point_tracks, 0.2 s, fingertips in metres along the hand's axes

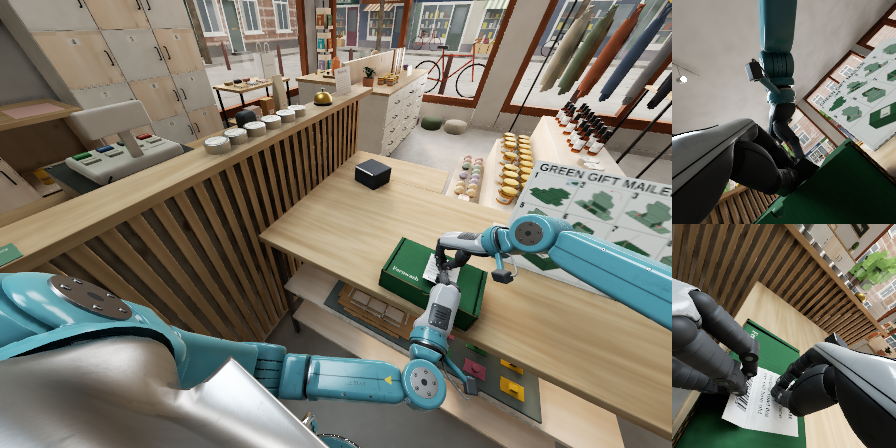R 274 109 571, -1 73 68, -59 -56 58, 0, tips 13 47 122, 21 48 124, 2 47 123. L 247 142 519, 36 -16 92, -21 95 24, 0, tips 16 -40 124, 21 -50 125, 5 -52 125. Base. Head 33 42. Camera 1369, 0 -74 -67
0: (461.2, 232.7, 0.489)
1: (445.9, 268.3, 0.565)
2: (439.1, 263.1, 0.577)
3 thumb: (0.013, 0.047, 0.122)
4 index: (0.021, 0.048, 0.124)
5 middle: (0.002, 0.047, 0.123)
10: (446.1, 311.3, 0.409)
11: (440.0, 288.2, 0.522)
12: (442.8, 280.6, 0.517)
13 thumb: (0.016, -0.040, 0.124)
14 index: (0.021, -0.050, 0.125)
15 middle: (0.005, -0.052, 0.125)
base: (0.000, 0.000, 0.000)
head: (0.579, 0.736)

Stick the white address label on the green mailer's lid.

0: (460.4, 237.1, 0.496)
1: (446.0, 272.2, 0.570)
2: (439.2, 267.0, 0.582)
3 thumb: (0.019, 0.075, 0.106)
4 index: (0.019, 0.029, 0.114)
5 middle: (0.005, 0.039, 0.119)
10: (445.8, 310.6, 0.409)
11: (439.6, 287.6, 0.522)
12: (442.4, 280.0, 0.517)
13 thumb: (0.016, -0.050, 0.120)
14 index: (0.021, -0.045, 0.122)
15 middle: (0.005, -0.047, 0.123)
head: (0.578, 0.735)
